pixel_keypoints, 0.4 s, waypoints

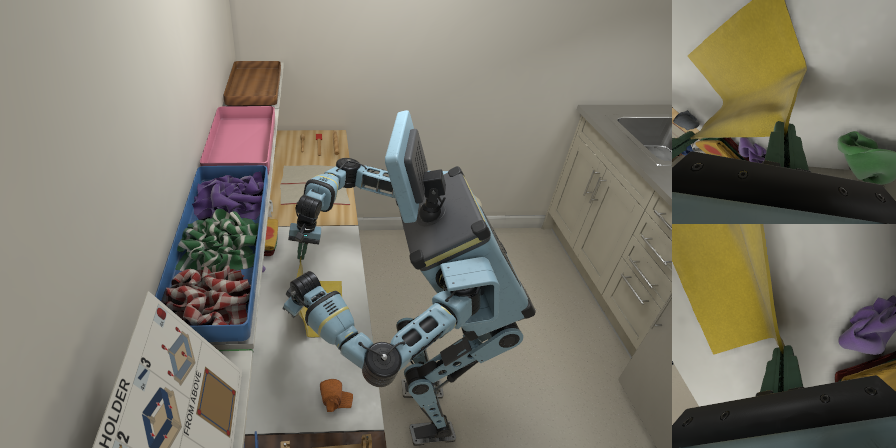R -128 116 1804, -17 84 51, -98 -15 -9, 3. L -131 274 1611, -21 44 87, -59 65 -47, 3. Base. Camera 1348, 2 -78 -62

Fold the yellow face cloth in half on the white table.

R477505501476546501468545501 L475606501465628500472618502 B500500500
